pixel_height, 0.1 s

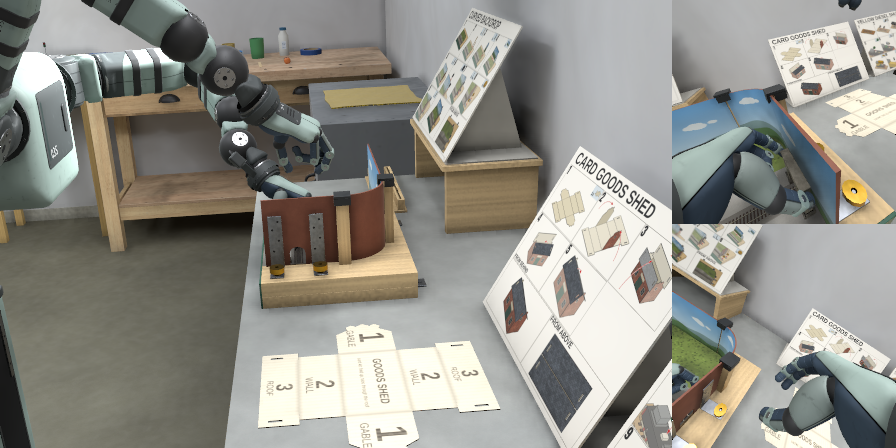R -68 330 1150, 1 95 31, 100 0 -4, 34, tips 12 16 104, 20 62 105, 5 63 105, -9 34 56. L -94 491 1271, 4 82 -57, -100 0 -8, 35, tips 13 -6 105, 13 -70 106, 5 -38 53, -8 -36 47. Base. Camera 590, -2 35 94, 100 5 0

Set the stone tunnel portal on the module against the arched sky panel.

R303165260500500500499t500500500i500500500m500500500r500500500 L296234097500500500485t501488500i501513499m500500501r500500500 B500500500
